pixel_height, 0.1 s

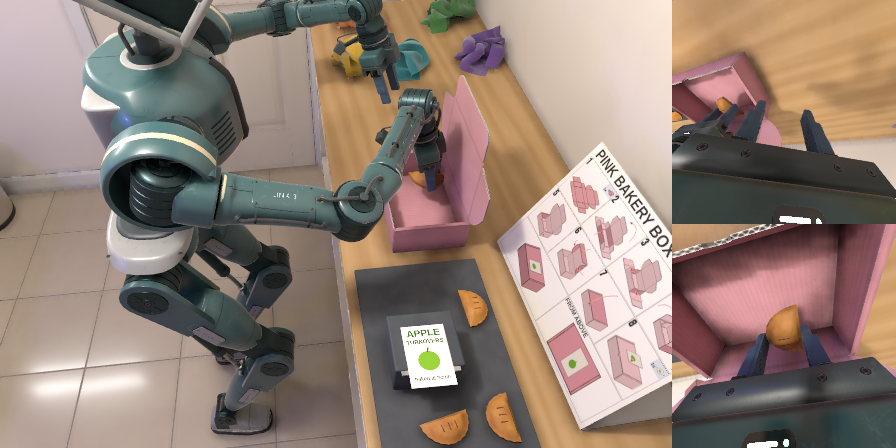R 188 841 892, 21 98 2, -10 0 100, 45. L 108 737 1081, 30 94 -14, 42 0 91, 50. Base. Camera 917, -2 74 67, 100 3 0

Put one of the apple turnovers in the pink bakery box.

R428179069500500500499 L389091179 B500500500
